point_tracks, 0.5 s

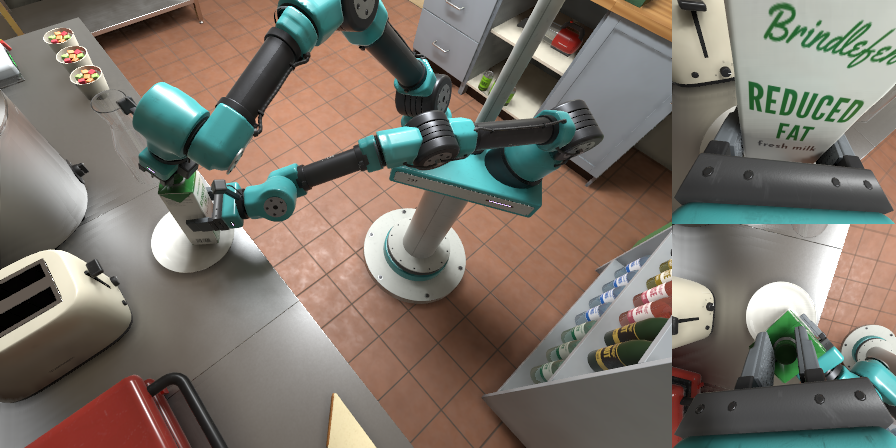R -323 -103 685, -42 27 87, 46 -76 46, 26. L -318 -31 806, -99 13 5, -9 -87 49, 68. Camera 808, 5 -50 -86
0: (169.6, 140.4, 0.581)
1: (160.8, 178.0, 0.675)
2: (176.8, 161.7, 0.696)
10: (247.1, 202.4, 0.800)
11: (197.6, 193.7, 0.827)
12: (193.7, 226.2, 0.784)

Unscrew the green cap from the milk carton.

0: (176.1, 127.0, 0.595)
1: (168.0, 175.9, 0.677)
2: (168.0, 167.7, 0.686)
10: (247.3, 203.2, 0.801)
11: (198.0, 195.5, 0.828)
12: (194.2, 225.7, 0.788)
